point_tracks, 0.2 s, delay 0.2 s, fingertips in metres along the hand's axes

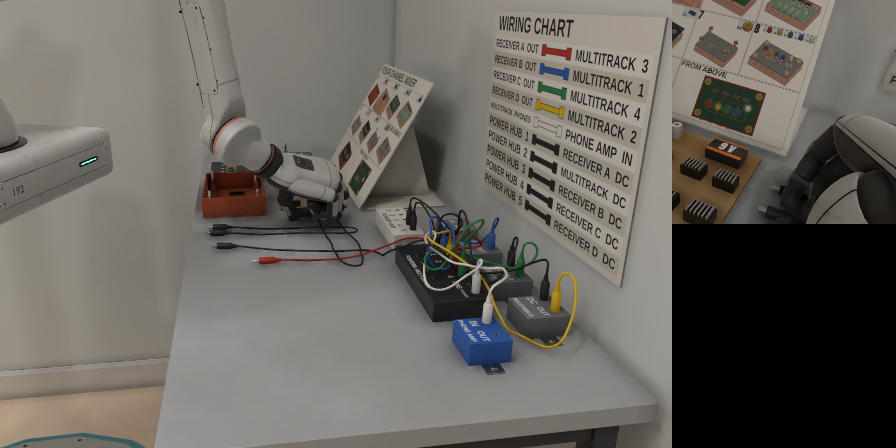R -40 -14 1283, 6 70 71, 97 -20 11, 3, tips 25 49 154, 26 85 157, 9 61 105, -14 57 94, -30 56 84. Base. Camera 422, 0 -94 -34
0: (310.3, 172.4, 1.197)
1: (310.3, 217.2, 1.282)
2: (321.0, 214.9, 1.285)
3 thumb: (0.025, 0.049, 0.154)
4 index: (0.026, 0.085, 0.157)
5 middle: (0.009, 0.061, 0.105)
6 ring: (-0.014, 0.057, 0.094)
7 little: (-0.030, 0.056, 0.084)
base: (0.000, 0.000, 0.000)

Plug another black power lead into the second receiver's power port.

0: (310.2, 173.6, 1.199)
1: (310.8, 218.2, 1.283)
2: (320.2, 216.2, 1.285)
3 thumb: (0.024, 0.053, 0.155)
4 index: (0.026, 0.078, 0.157)
5 middle: (0.008, 0.062, 0.106)
6 ring: (-0.014, 0.057, 0.093)
7 little: (-0.030, 0.056, 0.085)
